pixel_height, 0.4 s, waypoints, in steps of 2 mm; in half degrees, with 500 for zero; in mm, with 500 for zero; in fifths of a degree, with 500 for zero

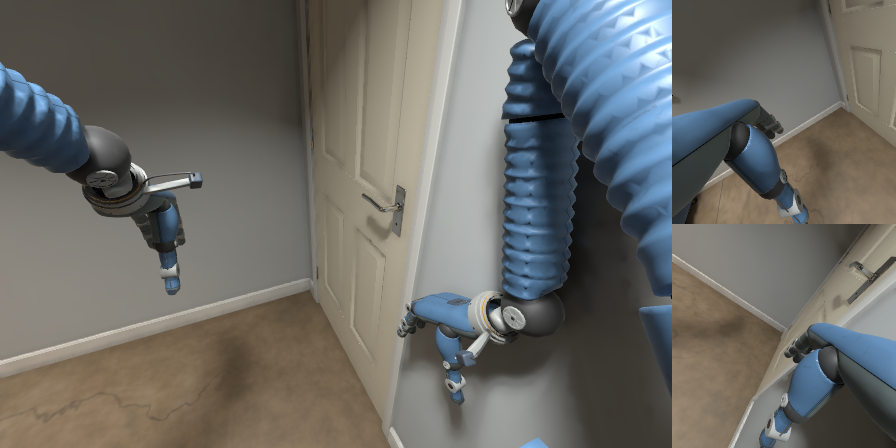R 218 617 452, 0 100 0, -40 0 92, 154, tips 26 -17 196, 37 167 199, 7 168 200, -22 168 194. L -366 402 546, 0 100 0, 40 0 -92, 154, tips 26 17 196, 37 -167 198, 7 -168 200, -22 -169 194. Head -23 29. Camera 1394, 0 50 87, 100 0 0

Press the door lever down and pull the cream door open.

R424374355500500500500 L173258496500500500500
